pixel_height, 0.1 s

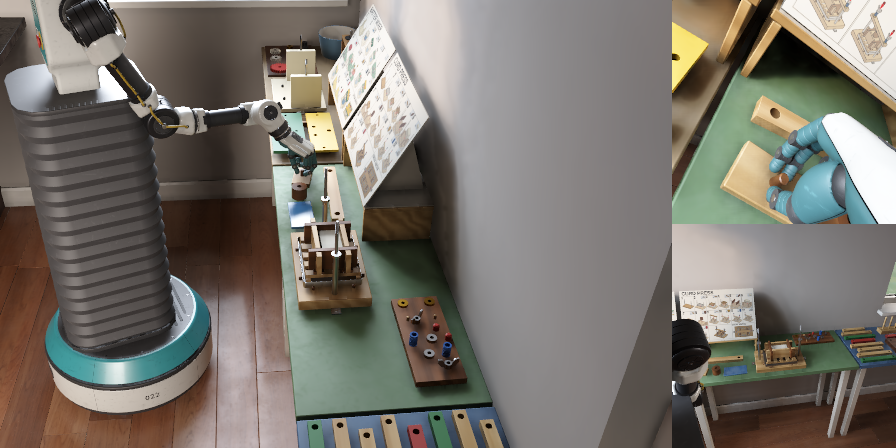R -69 1162 1961, 0 100 0, 100 0 -9, 11, tips 15 33 124, 24 60 125, 6 59 126, -10 40 66, -21 39 59. Base. Camera 1195, 2 57 82, 100 -3 0

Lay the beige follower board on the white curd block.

R301169032500500500492t500504500i500495500m500494500r500500500l500500500 B500500500
